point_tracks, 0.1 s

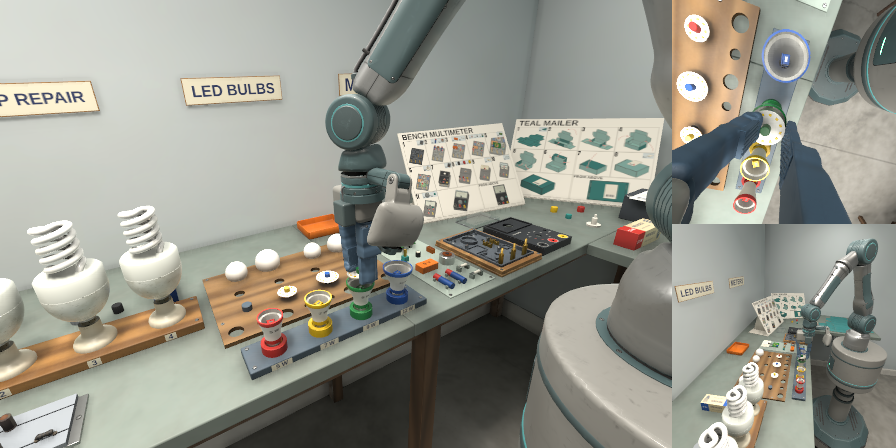R 52 85 552, 8 94 33, 48 26 -84, 28. Base. Camera 385, -6 -93 -37
0: (362.0, 205.5, 0.512)
1: (357.9, 268.0, 0.572)
2: (373.8, 278.9, 0.532)
base: (0.000, 0.000, 0.000)

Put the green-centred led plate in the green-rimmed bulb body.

0: (361.8, 207.4, 0.514)
1: (358.8, 270.1, 0.572)
2: (373.8, 280.1, 0.534)
